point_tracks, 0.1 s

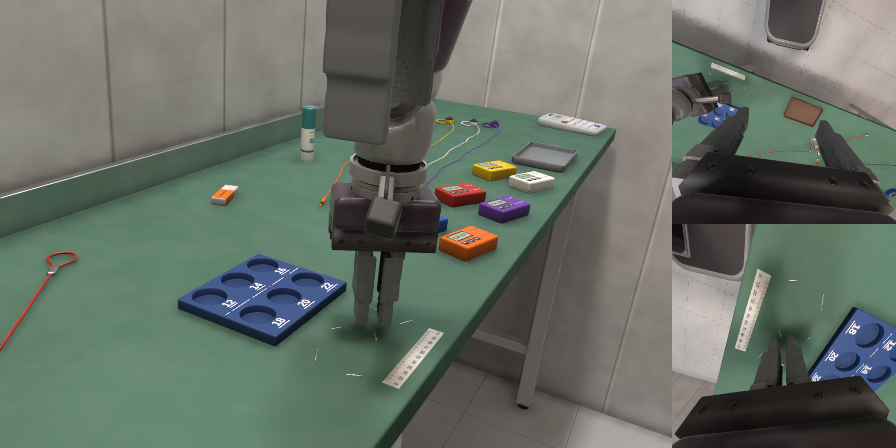R 36 83 625, -7 92 38, -99 -4 -10, 12. L 26 -66 330, -7 93 37, -31 33 -89, 94. Camera 330, 7 -93 -37
0: (384.5, 193.1, 0.579)
1: (388.0, 308.6, 0.627)
2: (355.8, 307.9, 0.623)
10: (411.1, -174.1, 0.285)
11: (353.2, 114.8, 0.279)
12: (408.2, 79.9, 0.381)

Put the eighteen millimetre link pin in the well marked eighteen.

0: (384.0, 198.5, 0.580)
1: (387.1, 313.4, 0.628)
2: (355.0, 312.7, 0.625)
10: (411.0, -174.0, 0.286)
11: (352.9, 115.0, 0.279)
12: (408.0, 79.9, 0.381)
